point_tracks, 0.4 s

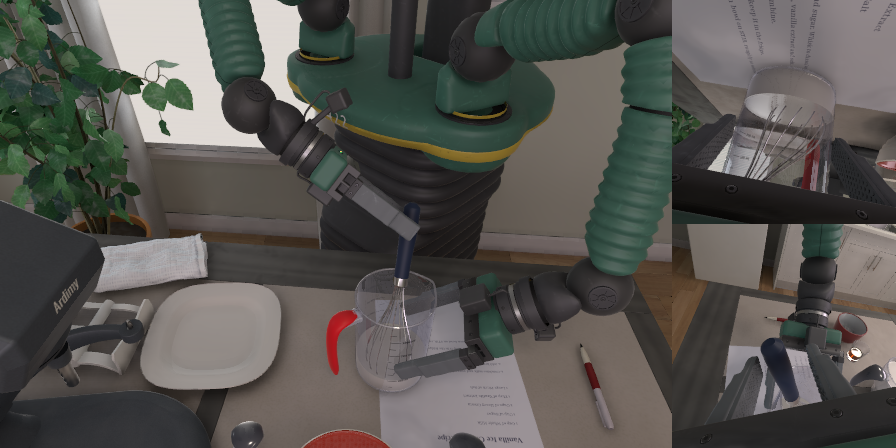R 95 -1 660, 80 59 13, -2 23 -97, 51. L 106 165 700, -82 35 46, -18 61 -77, 106. Camera 631, -1 -79 -61
0: (334.5, 169.8, 0.645)
1: (400.8, 216.6, 0.695)
2: (407.1, 228.5, 0.626)
10: (486.2, 314.4, 0.644)
11: (404.3, 372.0, 0.651)
12: (409.9, 303.8, 0.748)

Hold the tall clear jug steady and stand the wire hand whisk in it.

0: (296.7, 130.7, 0.627)
1: (367.4, 181.6, 0.677)
2: (370.2, 189.9, 0.609)
10: (487.2, 314.0, 0.644)
11: (405.2, 373.0, 0.649)
12: (410.8, 302.4, 0.749)
